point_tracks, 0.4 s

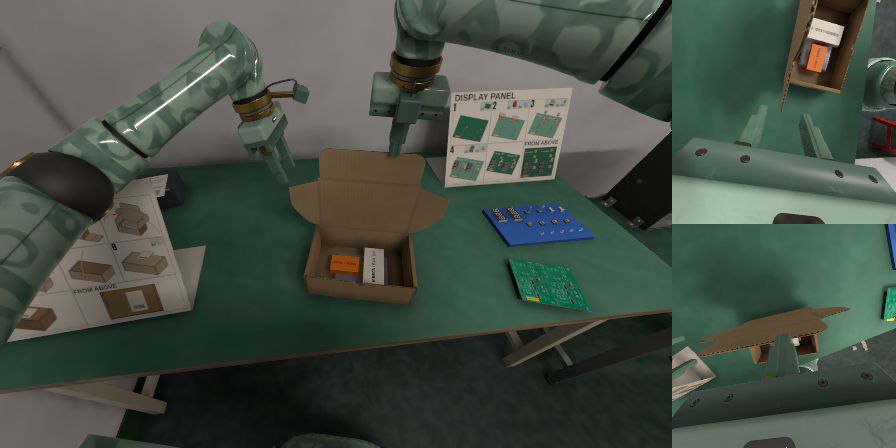R 110 -142 458, 0 58 82, 99 11 -7, 0. L -108 -115 525, 25 68 69, -13 73 -67, 45. Base. Camera 1350, 0 -68 -73
0: (410.1, 79.0, 0.360)
1: (388.7, 146.4, 0.459)
2: (399.5, 147.3, 0.458)
10: (258.0, 113.5, 0.442)
11: (279.9, 178.3, 0.503)
12: (288.2, 160.5, 0.547)
base: (0.000, 0.000, 0.000)

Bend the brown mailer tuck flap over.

0: (409.5, 87.0, 0.360)
1: (388.2, 152.7, 0.459)
2: (399.0, 153.6, 0.457)
10: (258.1, 113.6, 0.443)
11: (279.9, 178.3, 0.503)
12: (288.2, 160.6, 0.547)
